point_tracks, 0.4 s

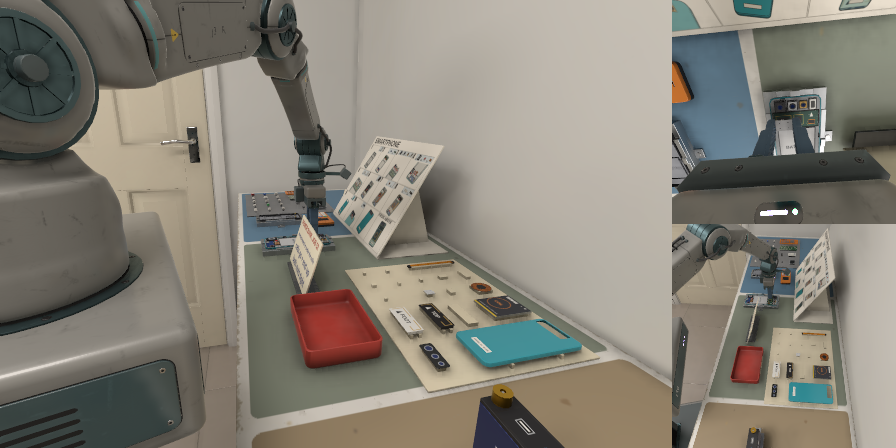R -62 12 933, -1 96 29, 26 28 -92, 23. Base. Camera 323, 1 -96 -29
0: (311.1, 182.5, 0.898)
1: (310.0, 225.1, 0.953)
2: (313.3, 229.9, 0.913)
base: (0.000, 0.000, 0.000)

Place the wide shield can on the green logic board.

0: (311.1, 184.9, 0.900)
1: (310.1, 227.3, 0.954)
2: (313.2, 232.0, 0.916)
